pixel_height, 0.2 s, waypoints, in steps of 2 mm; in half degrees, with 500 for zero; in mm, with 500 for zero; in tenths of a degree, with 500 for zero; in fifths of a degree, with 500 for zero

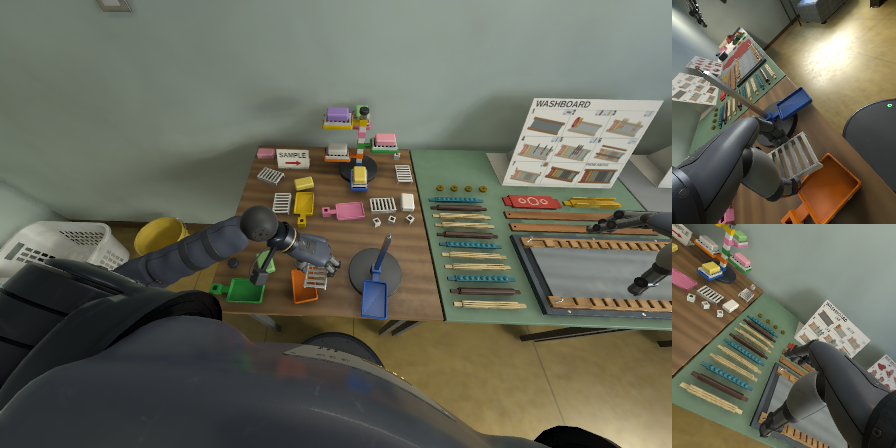R 498 367 167, 0 100 0, 6 0 100, 96, tips 15 -12 123, 21 106 124, 4 106 125, -13 107 122, -28 104 102. L -51 573 219, 0 100 0, -100 0 8, 53, tips 15 -12 124, 23 -80 125, 6 -80 125, -10 -42 56, -22 -42 51. Base. Head 18 57. Camera 1467, 0 84 54, 100 0 0

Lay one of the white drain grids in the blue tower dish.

R615255550 L337281449500502500485t502479497i499512498m500510498r500500500l500500500 B500500500
